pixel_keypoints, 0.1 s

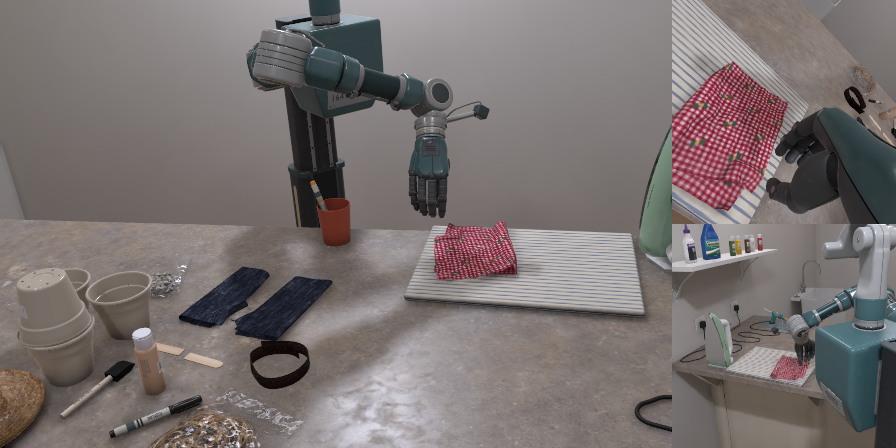R 208 -35 1393, 9 91 41, -16 42 -89, 26, tips 15 26 124, 21 68 126, 4 67 125, -13 68 121, -28 69 110. Camera 1558, -10 -91 -41

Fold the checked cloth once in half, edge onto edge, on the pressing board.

R600398503603473505600490500t500496500i500504500m500505500r500504500l500505500
